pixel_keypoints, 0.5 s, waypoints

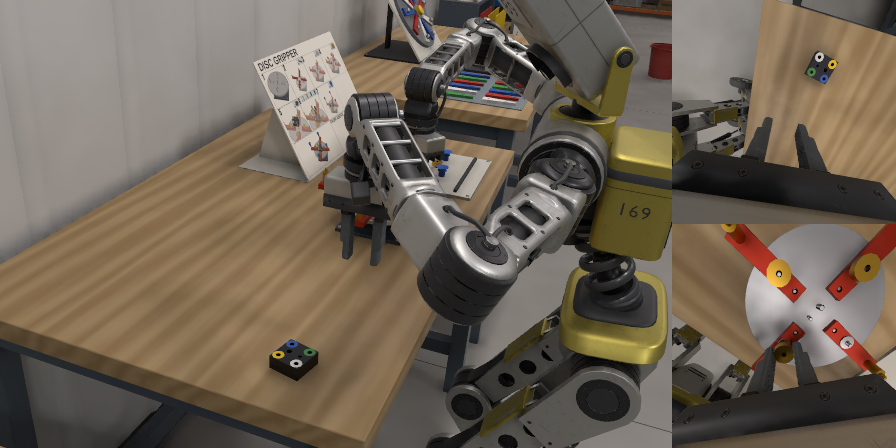R 154 -75 1400, -5 89 46, -54 -41 74, 25. L 38 42 1020, -5 89 45, -93 -21 31, 33. Base. Camera 662, 5 -89 -45

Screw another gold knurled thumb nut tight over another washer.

R581365503578451510572446497 L530429500508536500541547500 B500500500
